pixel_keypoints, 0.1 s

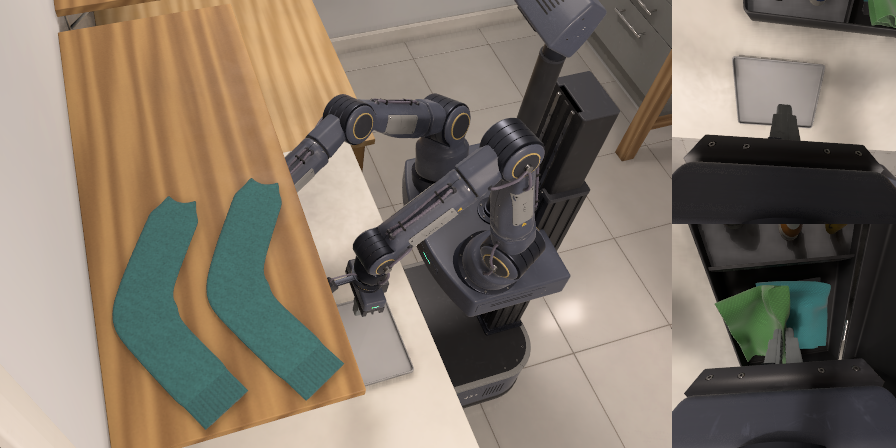R -220 120 1602, -17 61 78, -94 14 -31, 5. L 49 182 1485, -11 58 80, -30 -79 53, 0. Base. Camera 1466, 3 -57 -82

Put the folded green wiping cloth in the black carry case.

R403536504405579503392582501 L530582500
